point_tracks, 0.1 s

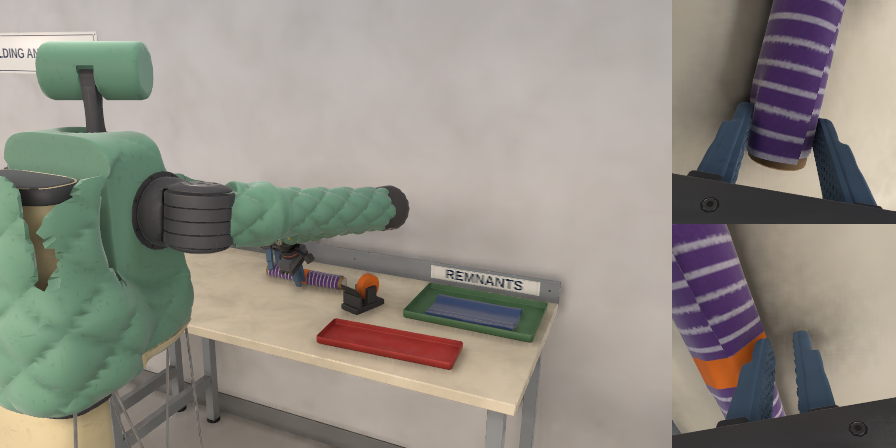R -120 191 2104, 20 79 59, -44 61 -66, 16. L -215 154 2206, 12 96 -26, -44 -18 -88, 44. Base. Camera 799, -1 -96 -28
0: (290.8, 252.8, 2.034)
1: (301.8, 276.3, 2.116)
2: (296.8, 283.3, 2.092)
10: (270.9, 233.8, 2.236)
11: (269.2, 265.4, 2.177)
12: (278.8, 267.6, 2.234)
base: (0.000, 0.000, 0.000)

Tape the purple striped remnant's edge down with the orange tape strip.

0: (289.8, 244.3, 2.020)
1: (301.9, 266.9, 2.107)
2: (294.7, 276.7, 2.075)
10: (270.9, 233.8, 2.236)
11: (269.5, 265.5, 2.179)
12: (278.5, 267.6, 2.232)
